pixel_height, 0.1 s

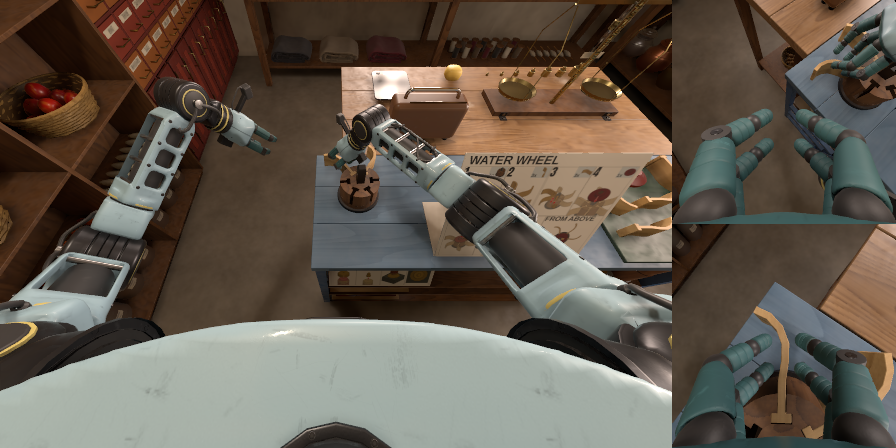R 21 547 525, -28 89 37, 82 1 58, 23, tips 18 -20 131, 19 19 131, -19 19 131, -19 -20 131. L -195 438 484, 37 82 44, 76 0 -65, 23, tips 19 20 131, 19 -19 131, -19 -20 131, -19 20 131. Base. Camera 634, 0 89 46, 100 0 0

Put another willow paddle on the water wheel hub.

R348147137502514501500t500500500i500500500m500499500r500500500 L276134218500500500500t500501500i500500500m500500500r500500500 B500500500
